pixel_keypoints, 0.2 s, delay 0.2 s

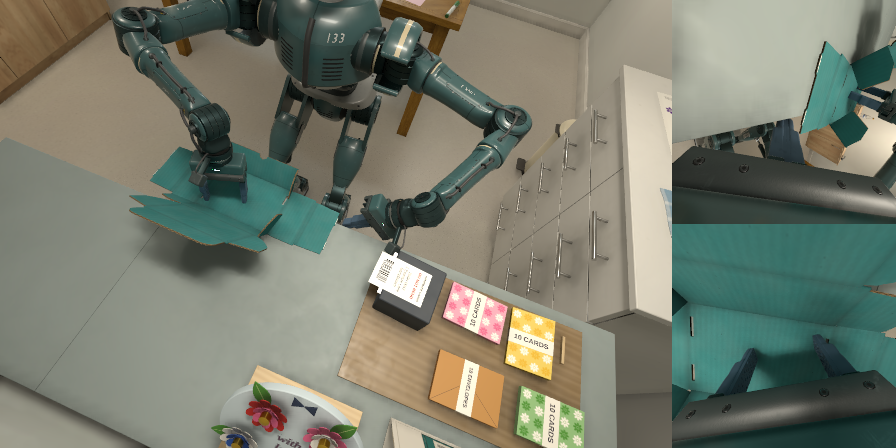R -267 -68 832, -10 63 77, -99 -6 -8, 78. L 32 -2 856, -79 14 60, -54 -62 -57, 0. Base. Camera 741, 10 -47 -88

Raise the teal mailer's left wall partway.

R383406519412461520372458519 L542471480499482481503489481 B500500500
